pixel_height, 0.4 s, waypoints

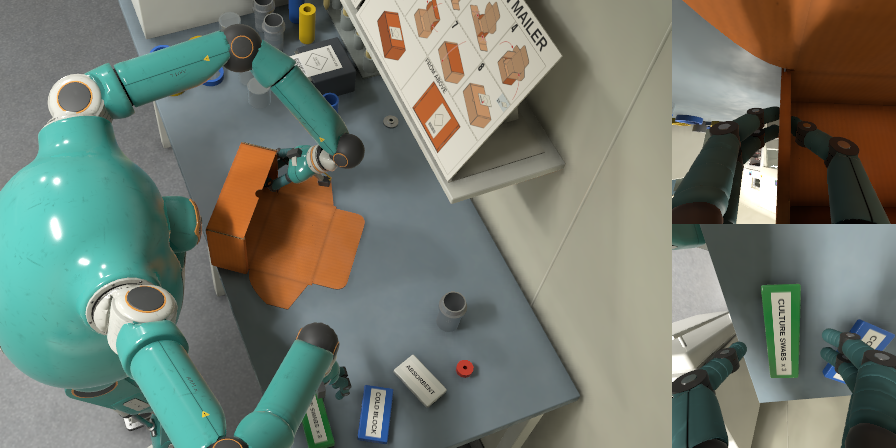R 19 1597 613, -1 100 0, 96 1 28, 83, tips 0 -51 145, 12 49 146, -12 49 146. L -93 1609 1131, -74 64 19, -25 -1 -97, 3, tips 0 10 145, 12 -10 146, -12 -10 146. Base. Camera 1662, 3 85 53, 100 -4 0

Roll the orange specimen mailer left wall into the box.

R312394064500500500501t500500500i500500500m500500500 L282173057499473491497t500475486i500519491m500520490 B500500500
